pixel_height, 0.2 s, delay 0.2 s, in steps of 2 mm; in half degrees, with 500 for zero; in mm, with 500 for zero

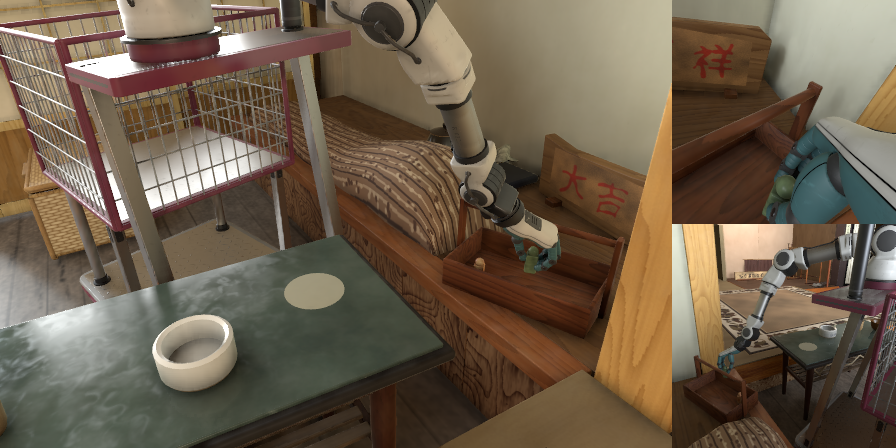R 384 591 887, 9 96 27, 95 0 -33, 19, tips 15 30 124, 21 64 125, 4 63 125, -12 58 121. Camera 1002, -3 48 88, 100 6 0

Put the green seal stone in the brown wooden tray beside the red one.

R529270180500500500486t499516495i500490497m500492496r500500500
